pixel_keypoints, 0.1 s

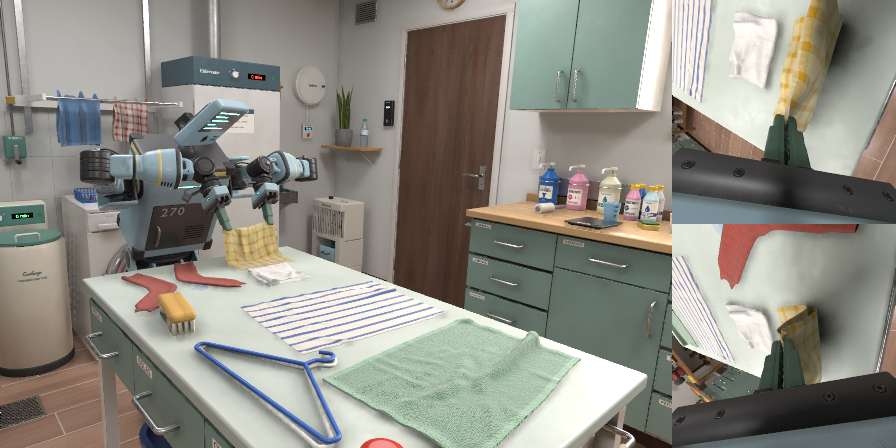R -344 12 1527, 41 89 -18, -56 40 73, 2. L -224 -6 1626, 21 91 -35, -55 41 73, 3. Base. Camera 1300, 3 -98 -20

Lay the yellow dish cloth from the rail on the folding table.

R375460509391506506388512510 L425454508429504509433498505 B500500500
